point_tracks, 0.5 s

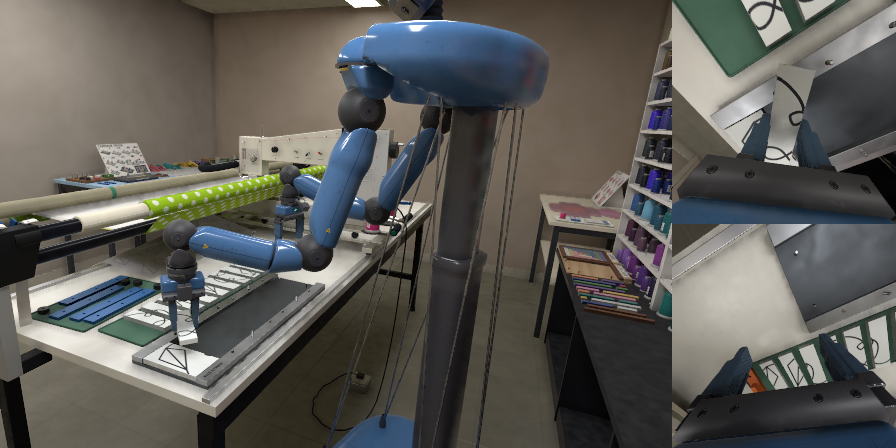R -168 51 1471, -5 97 25, -61 17 -77, 94. L -371 242 1006, -5 97 25, 89 -7 44, 38. Base. Camera 1422, 5 -97 -25
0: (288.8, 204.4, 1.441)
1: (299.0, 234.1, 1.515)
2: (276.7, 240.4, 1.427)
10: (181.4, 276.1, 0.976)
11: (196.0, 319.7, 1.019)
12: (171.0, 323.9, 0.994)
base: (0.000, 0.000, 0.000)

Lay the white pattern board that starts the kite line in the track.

0: (288.9, 204.3, 1.441)
1: (299.1, 234.1, 1.515)
2: (276.7, 240.4, 1.427)
10: (198.3, 280.7, 0.964)
11: (207.3, 322.7, 1.015)
12: (192.3, 331.6, 0.971)
